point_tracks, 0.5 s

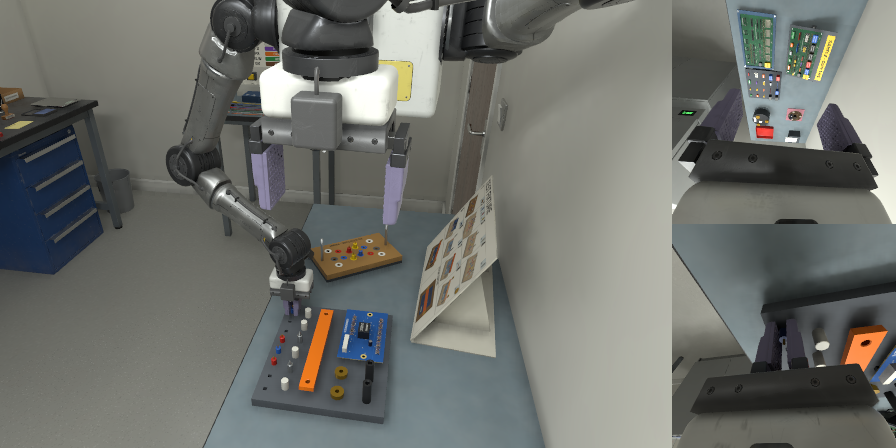R -106 204 1138, 0 87 50, 99 8 -14, 11. L -4 -25 390, 0 87 50, 97 12 -21, 94. Base. Camera 779, 0 -87 -50
0: (290.0, 266.1, 1.078)
1: (286.1, 305.3, 1.140)
2: (298.2, 306.7, 1.136)
10: (329.5, 42.9, 0.331)
11: (397.4, 201.2, 0.379)
12: (266.7, 186.5, 0.402)
base: (0.000, 0.000, 0.000)

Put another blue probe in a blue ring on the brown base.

0: (294.6, 247.2, 1.074)
1: (291.3, 287.8, 1.135)
2: (301.8, 288.9, 1.132)
10: (329.4, 43.1, 0.331)
11: (397.3, 201.3, 0.379)
12: (266.7, 186.6, 0.403)
